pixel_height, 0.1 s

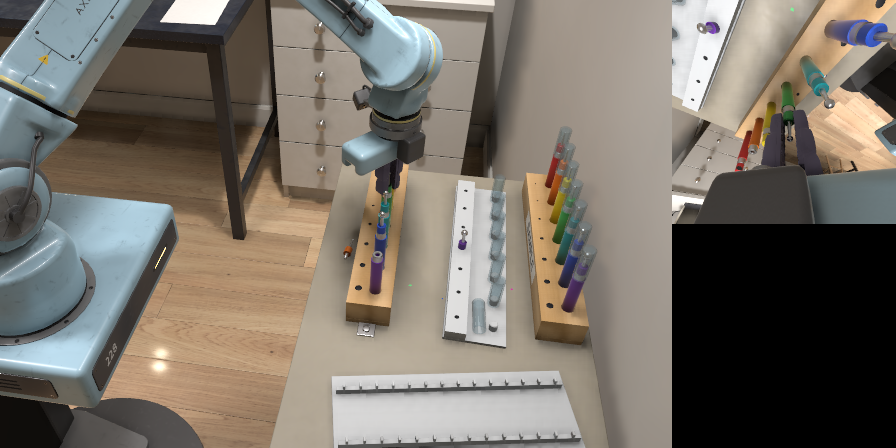R 81 560 716, -1 100 0, -78 -1 -63, 10. Camera 684, 0 67 74, 100 -1 0

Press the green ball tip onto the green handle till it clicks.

R390180123500500500490
